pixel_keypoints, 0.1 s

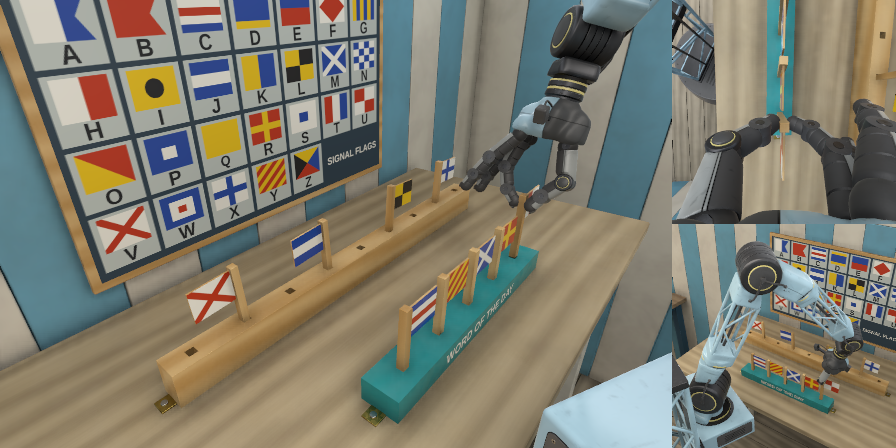R 340 -47 750, -25 93 26, -71 -36 60, 6, tips 0 -17 175, 30 98 175, 0 13 178, -30 95 176. Base. Camera 476, -4 -89 -46

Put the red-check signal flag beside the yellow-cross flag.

R710368504691467507679462502t500513494i500500500m500479490r500500500 B500500500
